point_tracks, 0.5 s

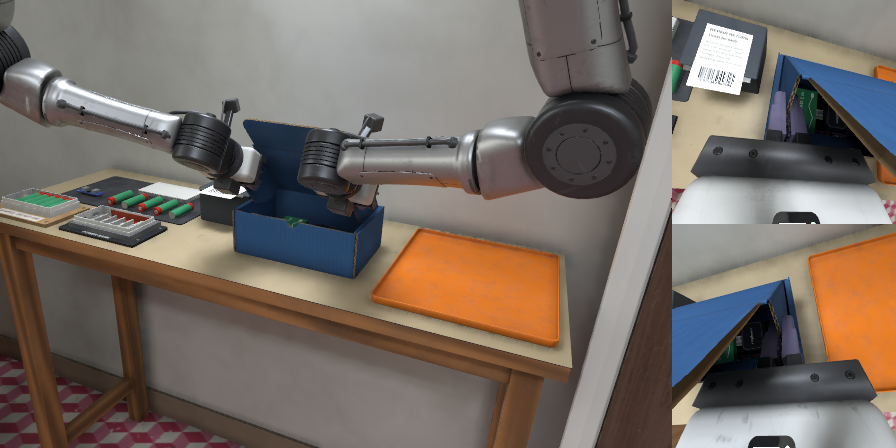R 40 -46 852, 30 22 93, 91 23 -35, 2. L -155 -83 920, 27 22 94, 94 14 -31, 2. Base. Camera 1228, 5 -93 -37
0: (337.8, 173.3, 0.741)
1: (352.3, 194.2, 0.856)
2: (364.5, 197.0, 0.848)
10: (218.3, 154.8, 0.808)
11: (255.8, 178.2, 0.917)
12: (245.0, 176.8, 0.924)
base: (0.000, 0.000, 0.000)

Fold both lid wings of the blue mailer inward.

0: (332.4, 200.8, 0.740)
1: (350.7, 206.7, 0.856)
2: (361.7, 209.4, 0.849)
10: (213.1, 178.6, 0.807)
11: (258.6, 189.8, 0.914)
12: (238.2, 187.0, 0.927)
